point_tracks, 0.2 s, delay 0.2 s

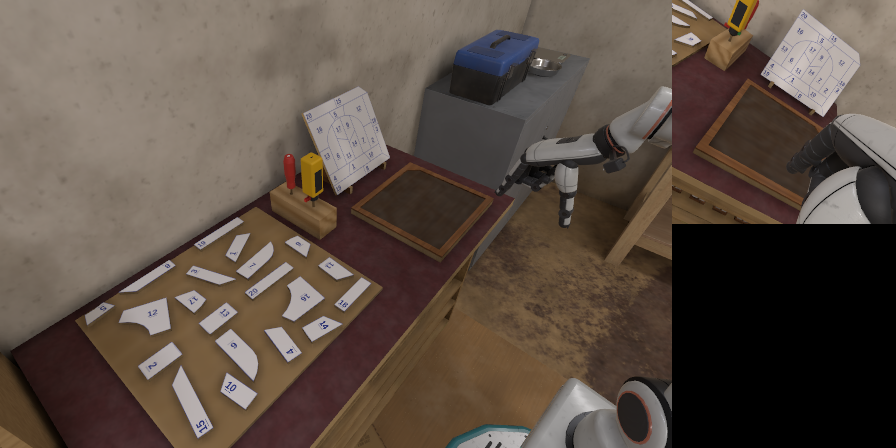R 448 -48 891, -1 74 67, -69 -49 53, 94, tips 21 -14 176, 22 141 179, 9 62 105, -14 57 94, -30 56 84. Base. Camera 744, 1 -74 -67
0: (549.1, 158.0, 0.810)
1: (553.7, 214.3, 0.860)
2: (506.4, 191.2, 0.921)
3: (0.021, -0.014, 0.176)
4: (0.022, 0.141, 0.179)
5: (0.009, 0.062, 0.105)
6: (-0.014, 0.057, 0.094)
7: (-0.030, 0.056, 0.084)
base: (0.000, 0.000, 0.000)

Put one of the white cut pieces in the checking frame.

0: (523.2, 170.1, 0.796)
1: (525.0, 221.9, 0.858)
2: (486.8, 206.5, 0.896)
3: (0.022, 0.007, 0.177)
4: (0.022, 0.125, 0.178)
6: (-0.015, 0.057, 0.094)
7: (-0.030, 0.055, 0.085)
